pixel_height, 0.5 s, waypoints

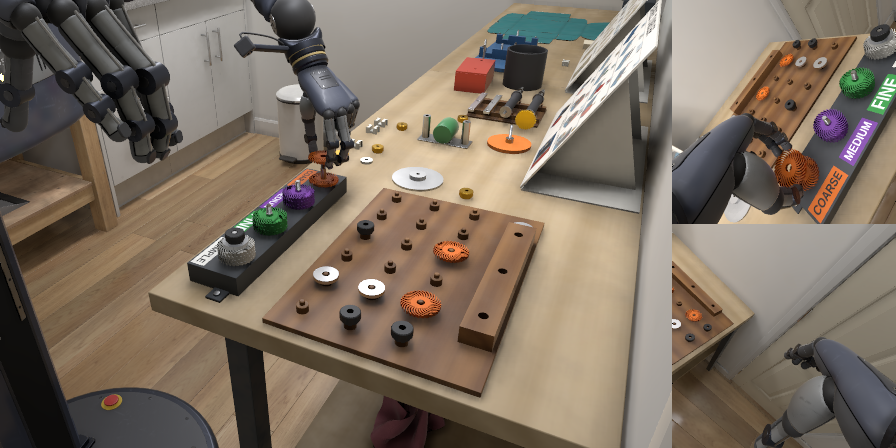R -169 140 369, 0 100 0, 96 0 -27, 96, tips 15 -12 123, 21 106 124, 4 106 125, -13 107 122, -28 104 102. L -22 387 874, 0 100 0, -59 0 81, 43, tips 15 -16 124, 24 -74 126, 6 -74 125, -10 -43 55, -22 -42 51. Base. Camera 472, 0 51 86, 100 1 0

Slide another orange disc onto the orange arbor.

R085122331500500500500 L323167058500500500485t501491499i499505499m500504499r500500500l500500500 B500500500
